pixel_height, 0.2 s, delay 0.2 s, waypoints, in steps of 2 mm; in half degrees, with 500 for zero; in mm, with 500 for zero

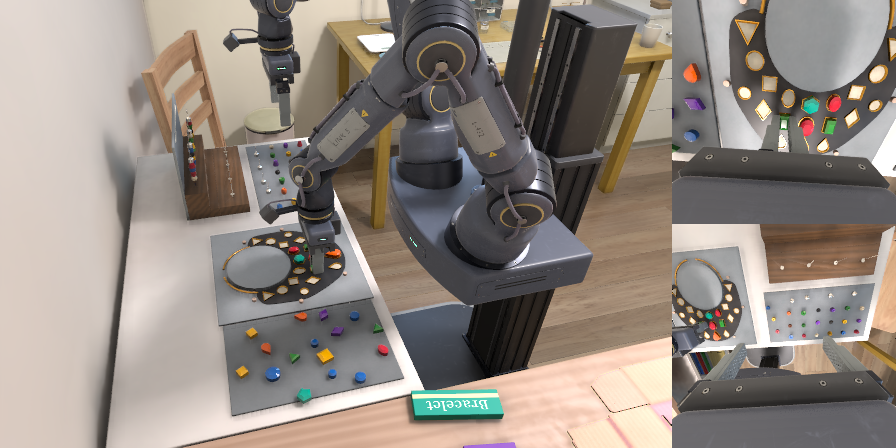R -117 464 1013, 0 100 0, -26 0 97, 110. L -36 676 754, 0 100 0, -26 0 97, 11. Camera 1497, 0 61 79, 100 0 0

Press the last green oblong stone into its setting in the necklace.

R279107517500501500500 L315263411500500500512
